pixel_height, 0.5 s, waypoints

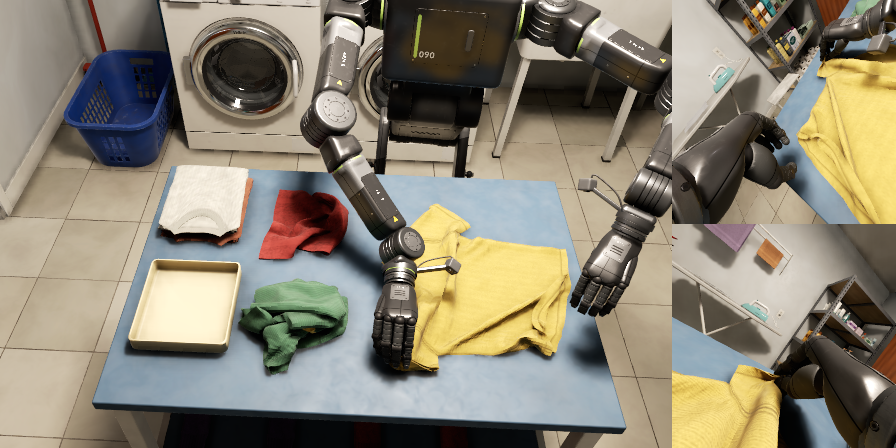R 138 1002 604, -5 72 -69, -12 -69 -71, 0, tips 15 42 125, 22 52 126, 4 50 127, -12 47 122, -28 49 109. L 476 931 700, -7 99 -8, 60 11 79, 30, tips 15 -27 124, 21 -71 125, 4 -72 125, -12 -72 122, -27 -74 110. Base. Camera 1034, 1 73 69, 100 -2 0

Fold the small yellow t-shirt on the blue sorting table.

R402358032t507545470i496472485m502483490r500500500 L565312084509468495505t499505500i500499500m500501500r500500500l500500500 B500500500
